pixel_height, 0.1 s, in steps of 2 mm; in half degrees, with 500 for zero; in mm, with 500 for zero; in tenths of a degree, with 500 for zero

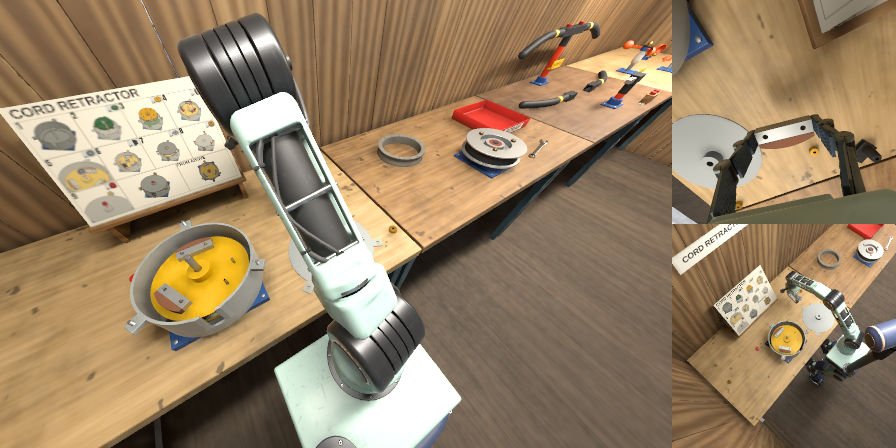R -192 490 587, 13 99 5, -38 0 93, 90. Base. Camera 1461, 0 77 64, 100 0 0

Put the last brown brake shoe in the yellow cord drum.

R270191491499508500487 B500500500
